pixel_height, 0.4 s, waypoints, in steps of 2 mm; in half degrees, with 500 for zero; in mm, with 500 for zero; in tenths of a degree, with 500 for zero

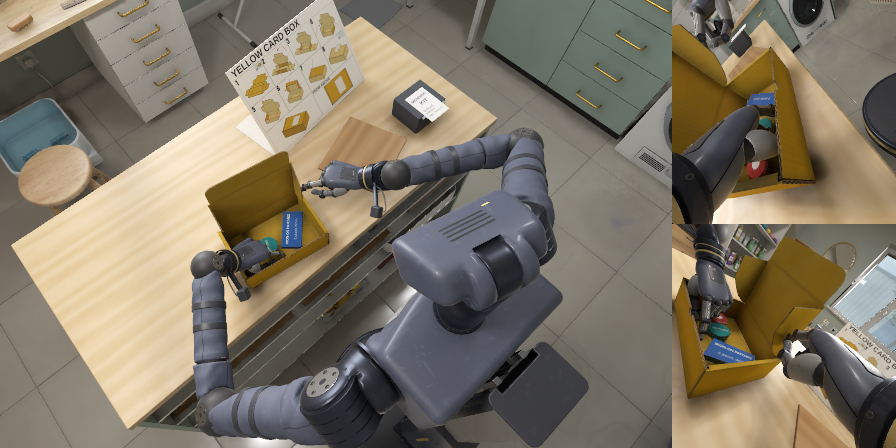R -47 1053 604, -43 90 9, -88 -44 18, 0, tips 33 78 95, 26 106 123, 6 40 64, -10 37 59, -22 38 55. L -214 1157 433, 3 100 3, -72 4 -69, 0, tips 33 -78 94, 29 -110 121, 5 -40 64, -10 -38 59, -22 -37 55. Base. Camera 2025, -1 90 44, 100 1 0

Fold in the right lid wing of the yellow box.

R299194481506517520501t500500500i505506498m500500500r500500500l500500501 L262268429497499503500t500500500i498505502m500500500r500500500l501500501 B500500500
